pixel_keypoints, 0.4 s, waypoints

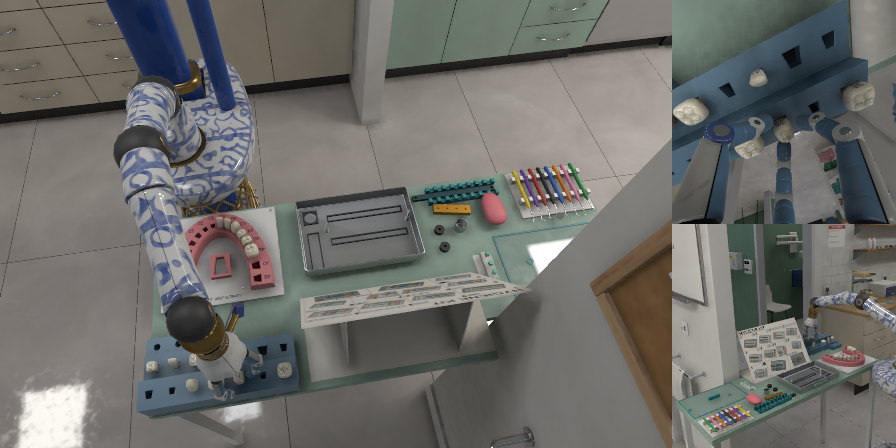R -196 305 909, 12 62 78, 70 50 -51, 30, tips 0 -23 147, 20 11 146, -20 12 147. Base. Camera 1030, 0 -50 -87

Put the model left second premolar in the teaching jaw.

R382690500397716496407735503t500506500i495497501m505497500 B500500500
